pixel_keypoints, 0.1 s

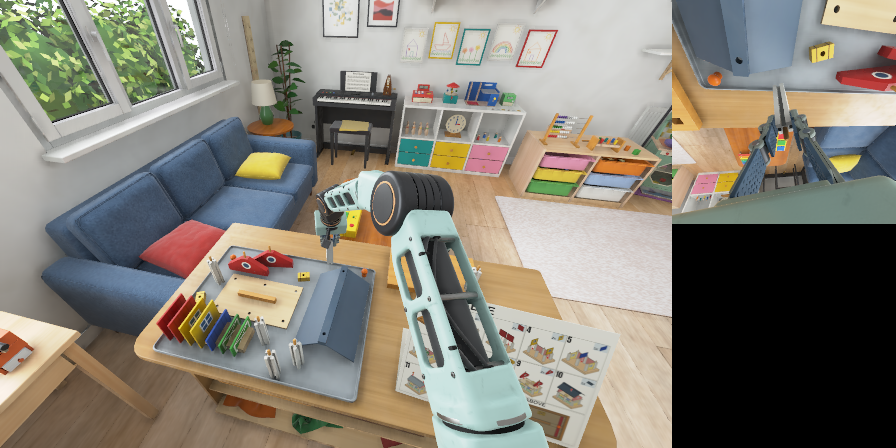R -23 64 965, -4 46 89, -99 7 -9, 23. Base. Camera 809, 0 -77 -63

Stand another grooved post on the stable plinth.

R506496488508518488500519490 B500500500
